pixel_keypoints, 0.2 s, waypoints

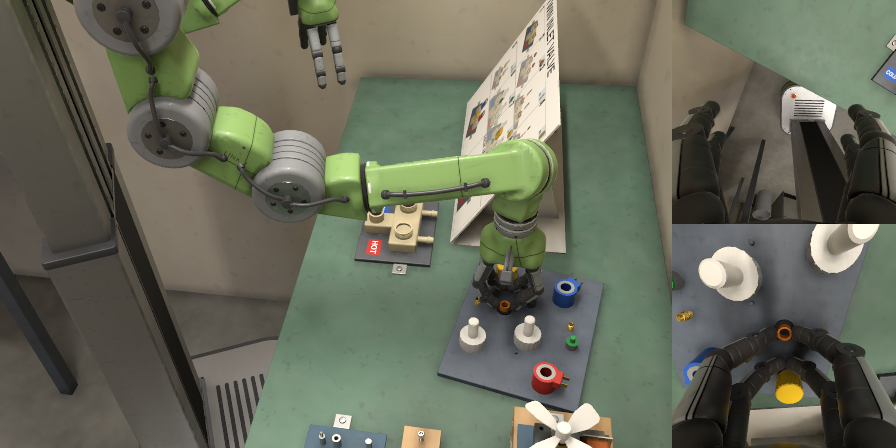R 267 108 1131, 9 72 69, -96 -12 25, 13, tips 18 -14 147, 18 15 147, -18 8 147, -18 -7 147. L -26 -312 1373, 9 72 69, 25 65 -71, 126, tips 18 74 147, 18 -74 147, -18 -74 147, -18 74 147. Base. Camera 908, -9 -72 -69

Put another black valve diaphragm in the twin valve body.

R675521500675603501662601499t500507498i500491497m500494497r500506497 L479166500495283500477226500
